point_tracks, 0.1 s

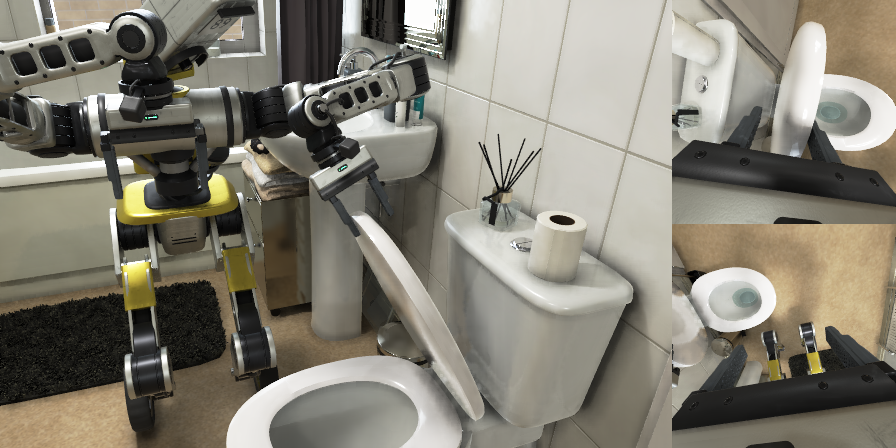R -258 -58 767, 0 90 44, -94 14 -30, 110. L 63 -8 921, 51 84 17, -85 53 -5, 60. Camera 784, 0 -90 -44
0: (148.2, 102.5, 0.714)
1: (205.5, 178.4, 0.786)
2: (113.8, 188.9, 0.748)
10: (335.6, 160.2, 0.900)
11: (351.1, 230.3, 0.919)
12: (389.2, 206.5, 0.923)

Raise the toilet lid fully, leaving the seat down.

0: (148.4, 102.5, 0.714)
1: (205.6, 178.5, 0.786)
2: (114.0, 188.9, 0.748)
10: (370.9, 144.5, 0.904)
11: (382.9, 214.0, 0.919)
12: (413.5, 198.8, 0.927)
